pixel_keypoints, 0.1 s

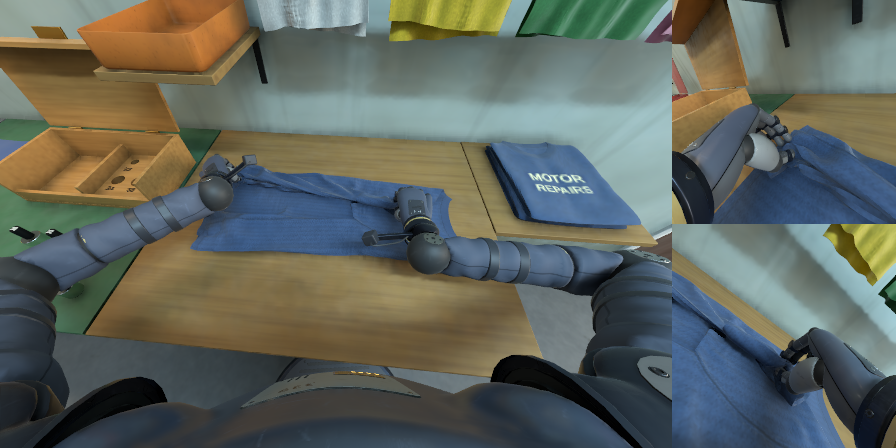R 165 -44 597, 5 4 100, 8 -100 4, 0, tips 16 42 122, 21 58 125, 4 57 124, -13 53 122, -28 55 109. L -305 -150 678, 5 2 100, 65 76 -5, 11, tips 15 -34 125, 21 -60 125, 4 -60 125, -12 -60 122, -28 -62 109. Base. Head -3 54. Camera 1291, 0 -58 -81

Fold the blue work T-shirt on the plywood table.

R573464500560477500561470500t501507497i500494498m500499500l500500500 L375408499403432499395417499t500501500i500498500m500499500r500498500l500498500 B500500500 E500500
